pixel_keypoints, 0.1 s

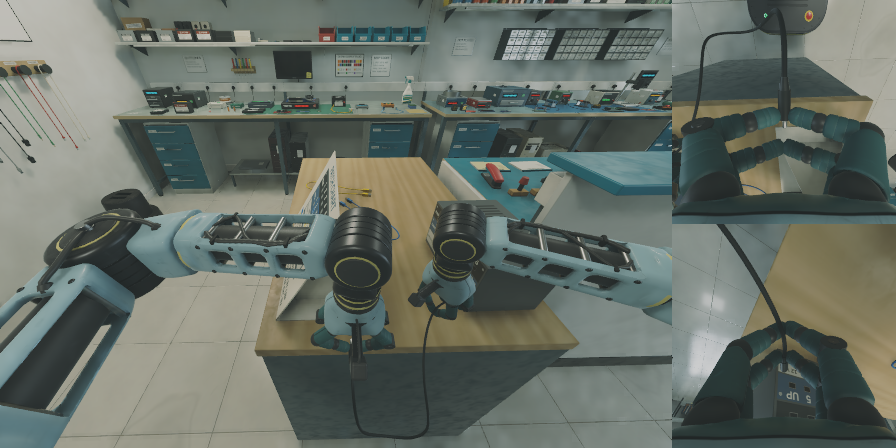R 223 171 485, 19 71 67, -52 -51 69, 0, tips 18 -3 132, 19 7 132, -19 9 131, -19 -9 131. L 25 195 386, 0 77 64, -100 -2 1, 5, tips 19 11 108, 19 -11 108, -19 -6 107, -19 6 107. Base. Camera 1357, 0 -80 -60

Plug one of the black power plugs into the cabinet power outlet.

R598564584601618559593604569t500518490i500473484m500477487r500523487 L518612501509671500520671500t500497499i500504497m500503498r500497498 B500500500
